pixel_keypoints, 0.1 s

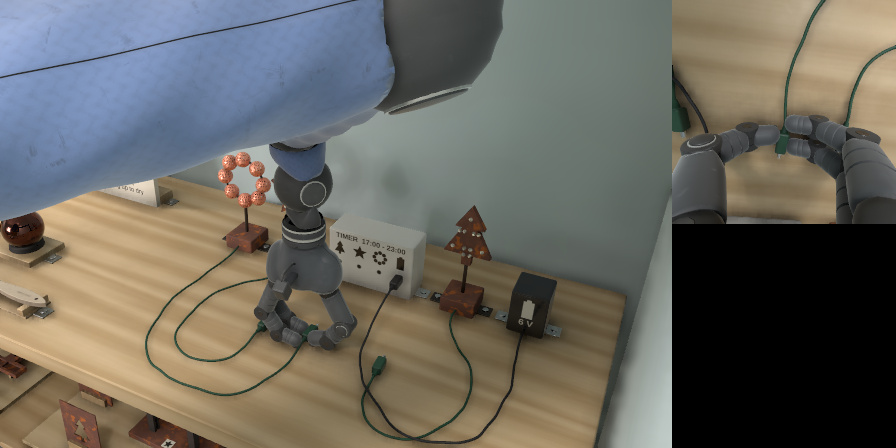R -46 174 1002, -1 87 50, -91 -22 35, 5, tips 0 -16 158, 15 10 159, -15 13 160. Base. Camera 646, 1 -87 -49

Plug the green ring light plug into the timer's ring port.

R468574500474676501462670499t500515491i500489494m500487493 B500500500
